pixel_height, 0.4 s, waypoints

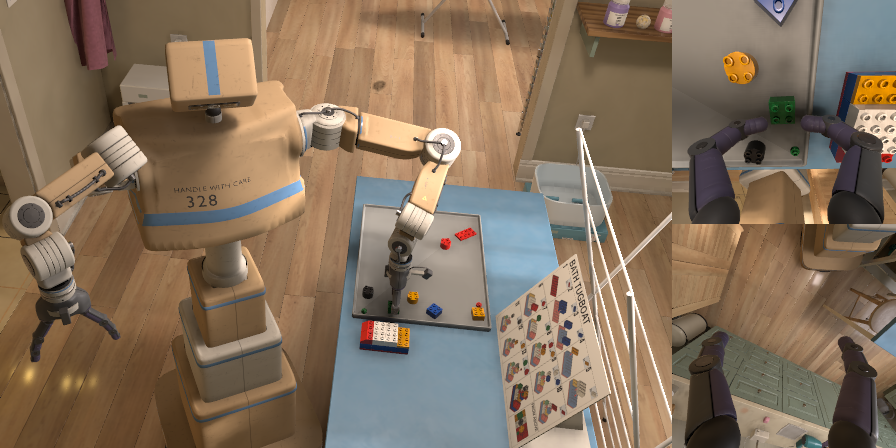R -450 1064 838, 0 100 0, 92 0 40, 126, tips 0 -74 146, 0 74 147. L 224 1391 1272, 0 100 0, -7 0 -100, 34, tips 0 26 130, 0 -25 131. Base. Camera 1431, 3 66 75, 100 -5 0

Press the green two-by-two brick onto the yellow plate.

R075343368i500500500 L393304027500500500501i500500500 B500500500
